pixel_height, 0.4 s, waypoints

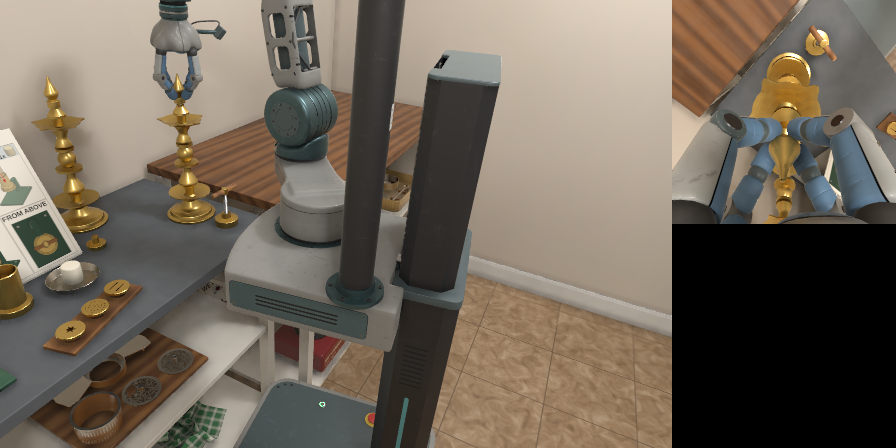R -351 294 1118, -4 100 3, -47 1 -88, 18, tips 0 -16 157, 17 0 157, 0 21 156, -20 0 157. Base. Camera 579, 3 49 87, 100 -6 0

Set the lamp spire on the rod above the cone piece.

R179091285500446497507t500496500i504500500m500504500r496500500 B500500500
